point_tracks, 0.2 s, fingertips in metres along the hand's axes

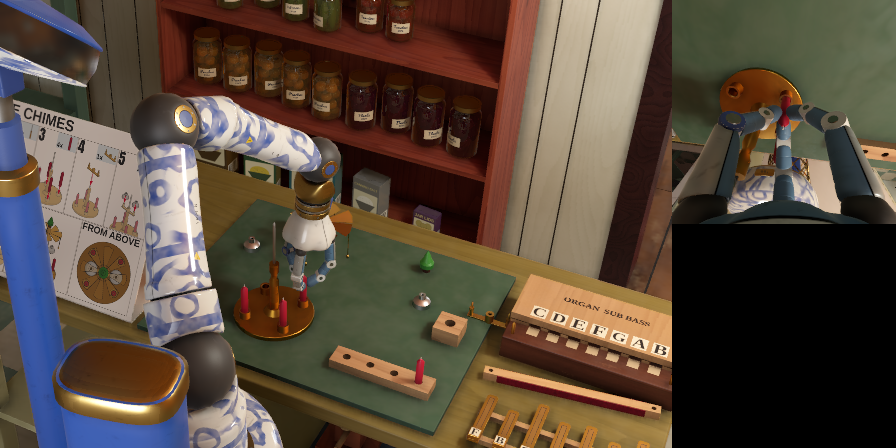R -58 100 1855, -11 82 56, 67 48 -57, 7, tips 0 -11 145, 10 6 145, -10 5 145. Base. Camera 1246, 4 -81 -59
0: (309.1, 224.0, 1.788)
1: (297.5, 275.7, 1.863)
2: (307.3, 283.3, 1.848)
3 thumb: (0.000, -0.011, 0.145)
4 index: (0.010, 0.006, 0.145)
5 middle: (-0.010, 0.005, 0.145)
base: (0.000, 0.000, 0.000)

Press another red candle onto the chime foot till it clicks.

0: (308.8, 223.5, 1.788)
1: (297.1, 275.2, 1.863)
2: (307.0, 282.9, 1.847)
3 thumb: (0.000, -0.012, 0.145)
4 index: (0.011, 0.006, 0.145)
5 middle: (-0.011, 0.006, 0.145)
